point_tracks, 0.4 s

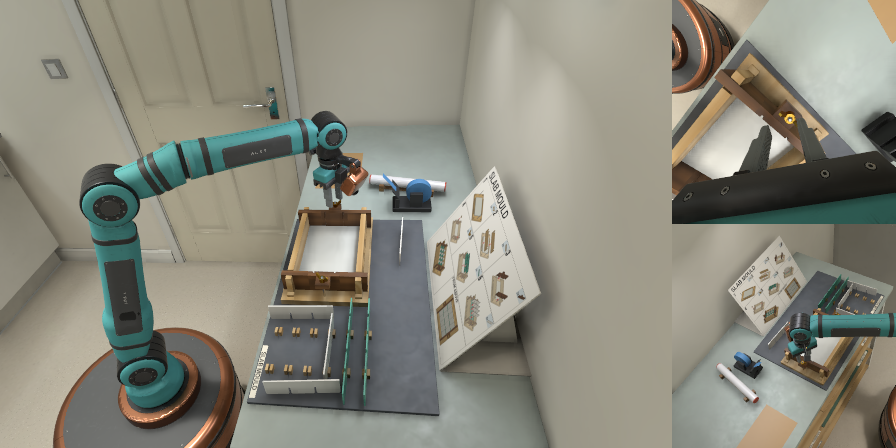R -5 -74 1242, 7 77 63, 61 -54 58, 36. Camera 845, -7 -77 -63
0: (330.0, 163.4, 1.166)
1: (327.4, 203.0, 1.226)
2: (338.9, 193.5, 1.258)

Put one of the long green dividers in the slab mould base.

0: (331.8, 181.6, 1.080)
1: (327.2, 222.2, 1.143)
2: (342.8, 213.4, 1.168)
